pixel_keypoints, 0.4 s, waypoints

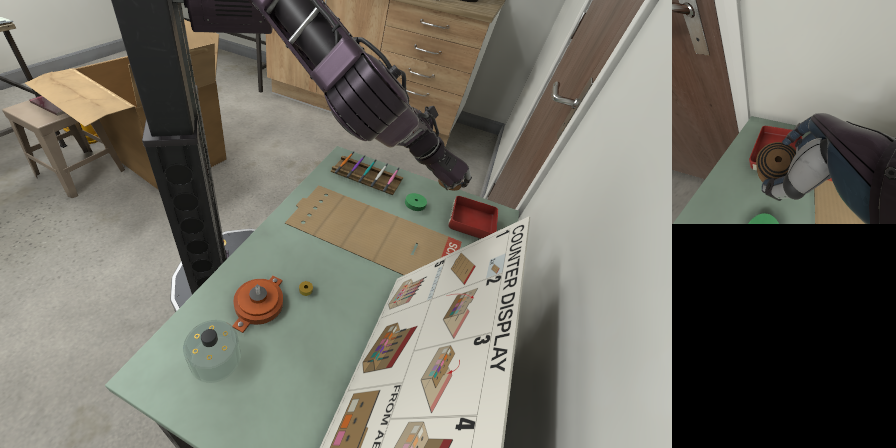R 275 -108 847, 21 29 93, 83 46 -33, 33, tips 13 9 104, 13 71 105, 5 38 53, -8 36 47, -18 35 42. Base. Camera 598, 10 -71 -70

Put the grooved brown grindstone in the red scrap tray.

R644417551633449537646460538t501515498i501485499m500500500r500500500l501499501 B500500500
